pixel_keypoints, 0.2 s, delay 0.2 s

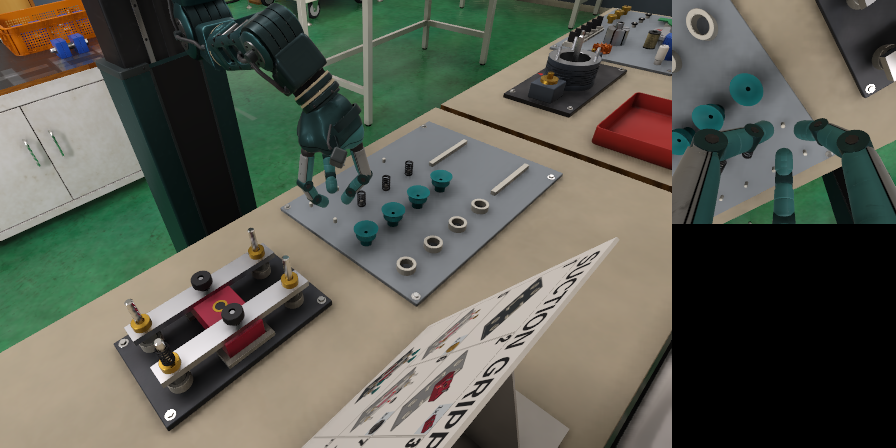R -4 -50 685, 5 76 65, -93 -21 31, 24, tips 0 -21 153, 18 10 153, -18 10 152. Base. Camera 1350, -6 -75 -66

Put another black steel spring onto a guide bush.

R519339584535438576507431575t500500500i500500500m500500500
